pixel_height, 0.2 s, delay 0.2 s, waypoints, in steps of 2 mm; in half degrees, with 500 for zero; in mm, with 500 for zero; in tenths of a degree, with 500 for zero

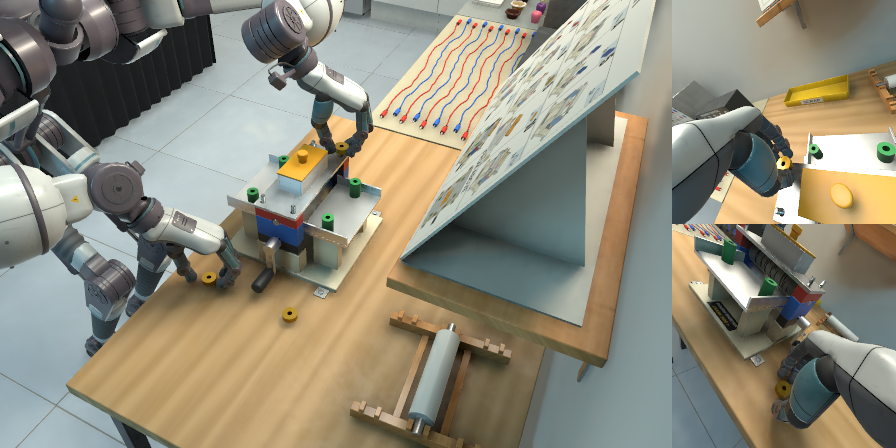R -235 785 698, 0 100 0, 100 0 -5, 39, tips 21 29 153, 34 88 154, 9 88 154. L 16 628 896, 0 100 0, -100 0 -10, 16, tips 21 -39 153, 34 -77 155, 8 -75 154. Base. Camera 1607, 1 68 73, 100 -1 0

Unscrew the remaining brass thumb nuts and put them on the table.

R202258432500500500501t500499500i500500500m500500500 L340137497501502500485t501483495i498509497m500504498 B500500500
